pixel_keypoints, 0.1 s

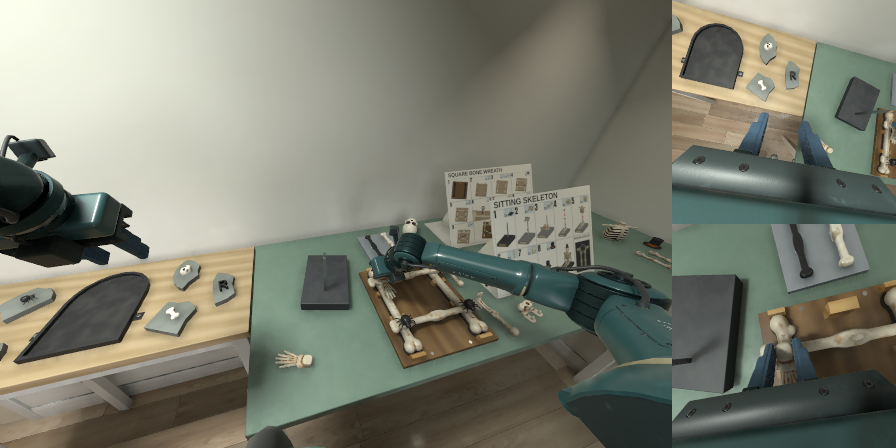R 139 153 681, -13 46 88, 97 -13 21, 24. L -330 45 343, -13 47 88, 97 -14 21, 43. Base. Camera 570, 0 -84 -55

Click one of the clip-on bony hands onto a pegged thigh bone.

R558556503542575507547574499 L205483499 B500500500
